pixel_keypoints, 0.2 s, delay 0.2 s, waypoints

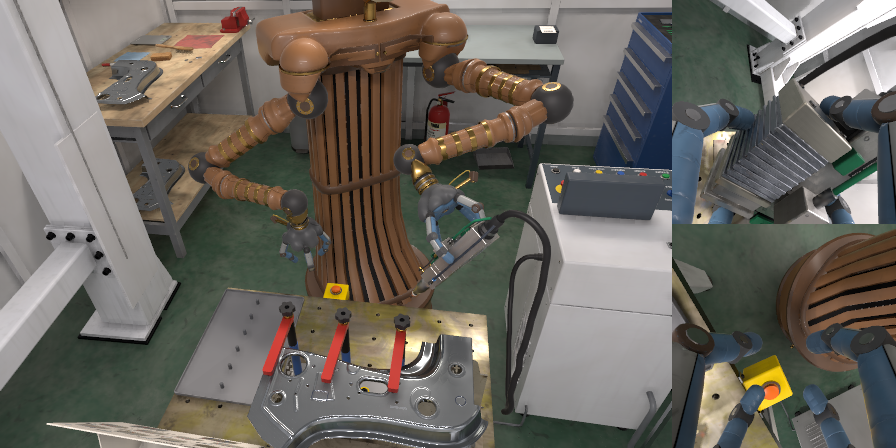R -98 108 1674, 10 61 79, 96 -26 8, 70, tips 0 -45 179, 45 0 179, 0 45 179, -45 0 179. L 334 55 1201, 49 81 -33, 37 -53 -76, 119, tips 0 63 178, 50 -5 178, 1 -75 179, -77 -6 180. Base. Camera 1233, -5 -78 -62

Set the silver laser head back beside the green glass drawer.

R466514500459549500482540500t500500500i500500500m501500500r500499500 L596499524636550567598568547t500483496i469505488m499540492r530507497 B500501500
